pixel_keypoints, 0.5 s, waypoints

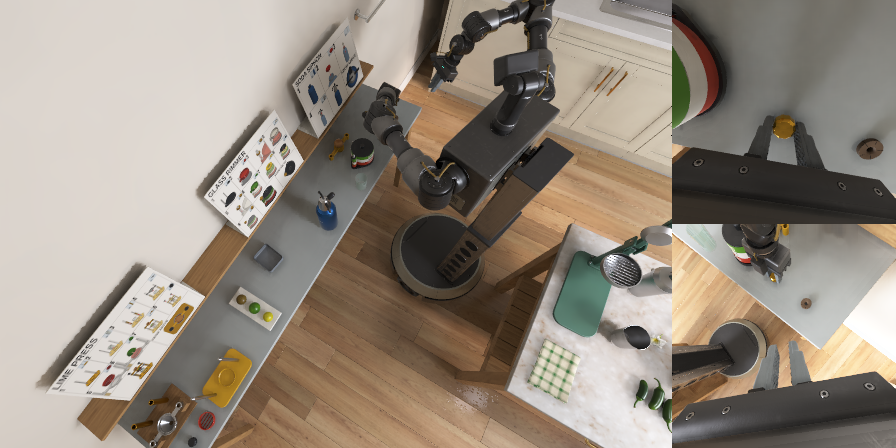R 430 -608 1531, -33 49 81, -34 -86 38, 15. L 226 -441 1713, 7 39 92, 46 -83 32, 29. Base. Camera 2250, -7 -38 -92

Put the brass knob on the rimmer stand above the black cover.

R611260500 L534338415534361419533367423 B500500500
